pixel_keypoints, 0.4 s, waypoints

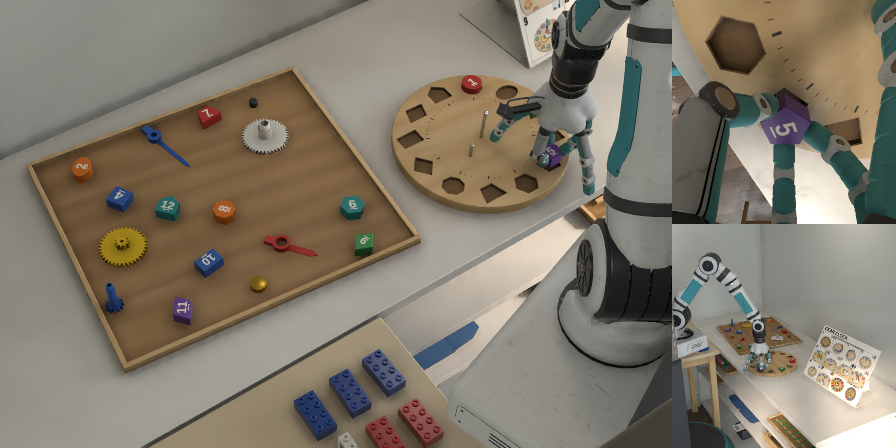R 354 -120 1703, -1 61 79, 63 -61 49, 28, tips 0 -20 146, 89 -29 145, 13 19 146, -13 18 146, -89 -29 146. Base. Camera 1316, 2 -61 -79

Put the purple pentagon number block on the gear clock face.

R724319502706404505717386501t500512493i501500500m493490495r507490495l500500500 B500500500
